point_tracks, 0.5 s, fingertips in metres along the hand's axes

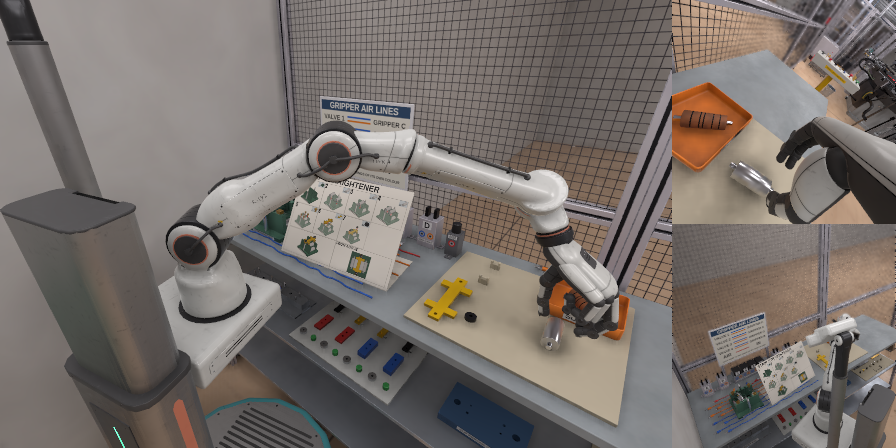R 501 206 750, -7 86 51, 77 37 -52, 50, tips 22 31 177, 33 102 178, 9 102 178, -14 57 94, -30 55 84. Base. Camera 640, -2 -89 -45
0: (586.5, 273.8, 0.689)
1: (544.9, 308.5, 0.769)
2: (580.7, 324.7, 0.732)
3 thumb: (0.022, 0.031, 0.177)
4 index: (0.033, 0.102, 0.178)
5 middle: (0.009, 0.102, 0.178)
6 ring: (-0.014, 0.057, 0.094)
7 little: (-0.030, 0.055, 0.084)
base: (0.000, 0.000, 0.000)

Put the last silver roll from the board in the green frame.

0: (579.7, 282.2, 0.731)
1: (540.8, 314.5, 0.809)
2: (574.5, 329.8, 0.774)
5 middle: (0.009, 0.103, 0.178)
6 ring: (-0.014, 0.057, 0.093)
7 little: (-0.031, 0.056, 0.084)
